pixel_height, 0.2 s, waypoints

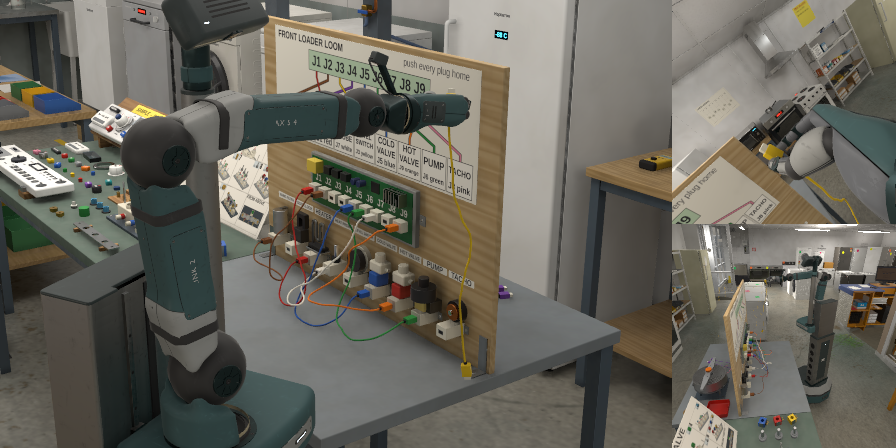R 194 384 1712, 22 18 96, 97 5 -23, 5, tips 15 32 125, 16 60 125, 7 45 63. Base. Camera 995, 0 33 94, 100 1 0

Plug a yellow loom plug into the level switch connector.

R450104611500500500495t501515496i503485494m500500500 B441502454
